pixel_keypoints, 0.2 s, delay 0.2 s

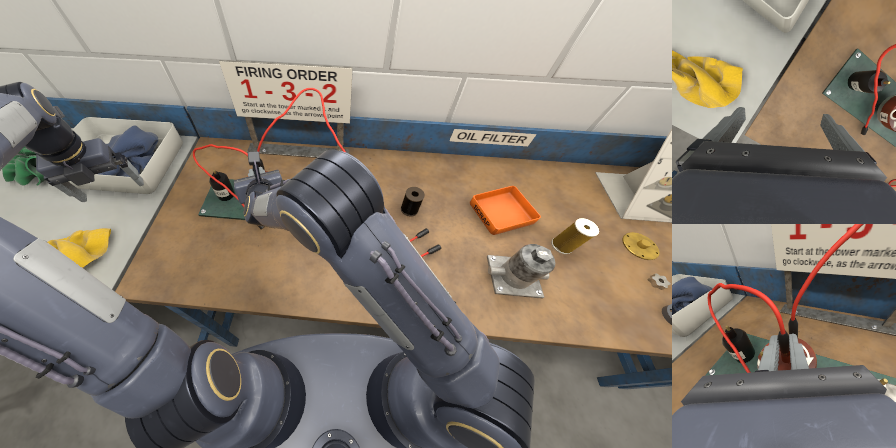R -216 -139 767, -31 -49 81, 94 -28 19, 15. L -516 -83 644, -6 43 90, 92 -33 22, 110. Base. Head 0 56. Camera 700, 0 -55 -83

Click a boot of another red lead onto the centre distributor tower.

R426458526418432524425429521 L234393498 B500500500
